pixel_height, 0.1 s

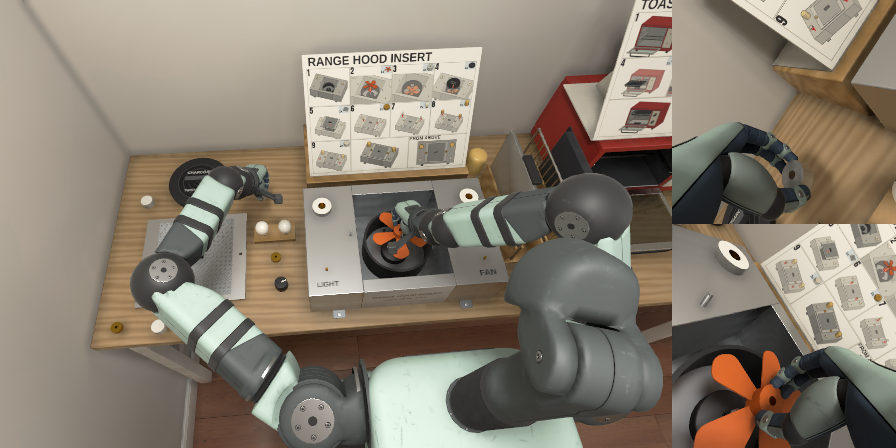R 166 839 455, 1 100 1, -26 -1 97, 24, tips 14 20 104, 20 56 106, 5 56 105, -8 36 47. L -179 861 572, -1 100 0, -9 0 -100, 21, tips 12 -22 104, 20 -56 105, 6 -55 105, -8 -34 49. Base. Camera 975, 1 87 49, 100 -1 0

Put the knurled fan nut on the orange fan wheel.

R399231116500500500485t502515496i498490497m500496499r500500500 L263191163499514499485t501486496i499507498m500507498r500499499 B500500500
